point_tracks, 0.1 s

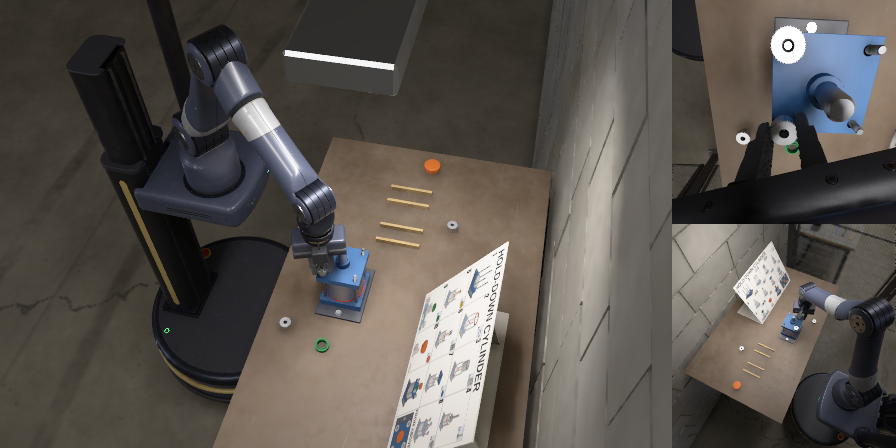R -30 96 1457, 6 62 79, 100 -9 0, 25. Base. Camera 1345, -5 -62 -78
0: (317.1, 233.7, 1.363)
1: (311.1, 267.6, 1.457)
2: (331.5, 265.8, 1.457)
base: (0.000, 0.000, 0.000)

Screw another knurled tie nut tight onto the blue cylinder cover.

0: (317.1, 233.8, 1.362)
1: (312.8, 264.0, 1.462)
2: (329.4, 269.3, 1.451)
